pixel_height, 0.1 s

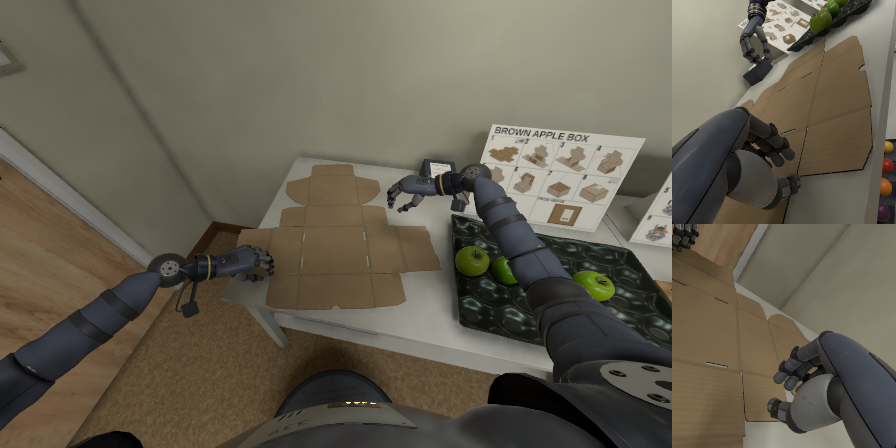R 191 508 497, -31 94 10, -87 -33 37, 16, tips 15 31 125, 21 62 125, 4 62 125, -12 62 122, -28 65 109. L -201 574 295, 33 93 17, -83 37 -41, 16, tips 15 -31 124, 21 -62 125, 4 -62 125, -12 -63 122, -28 -65 109. Camera 608, 0 77 64, 100 0 0

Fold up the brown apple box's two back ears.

R391207069504486503501t500500500m500499499l500500500 L264274034500500499499t500500500i500499500m500500500r500500500
